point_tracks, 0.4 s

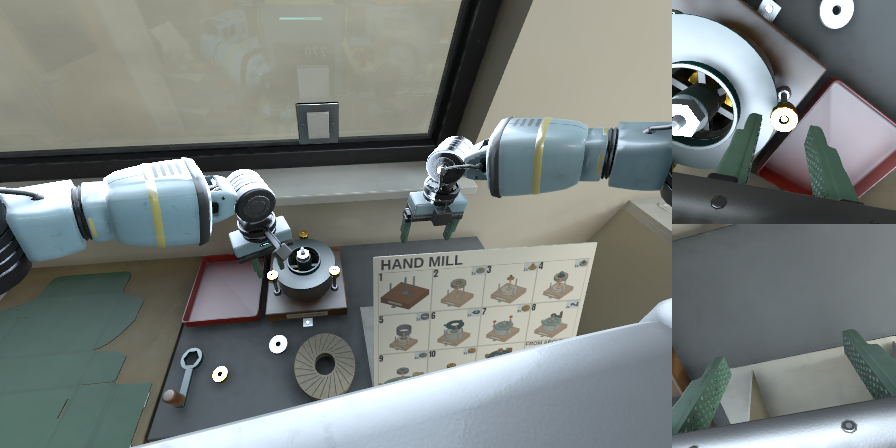R 218 29 639, 1 72 70, 100 -7 6, 97. L -149 99 595, -1 71 71, -88 33 -34, 38. Base. Head -12 45. Camera 1433, 0 -71 -71
0: (437.4, 195.9, 0.555)
1: (401.0, 236.7, 0.636)
2: (447.9, 233.0, 0.642)
10: (258.7, 230.2, 0.510)
11: (256.5, 271.6, 0.586)
12: (281.4, 261.7, 0.605)
base: (0.000, 0.000, 0.000)
head: (-0.210, 0.784)

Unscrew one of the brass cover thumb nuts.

0: (437.5, 195.9, 0.556)
1: (401.2, 236.7, 0.636)
2: (448.0, 233.0, 0.643)
10: (259.7, 236.0, 0.520)
11: (257.9, 276.0, 0.596)
12: (282.3, 266.0, 0.615)
head: (-0.208, 0.785)
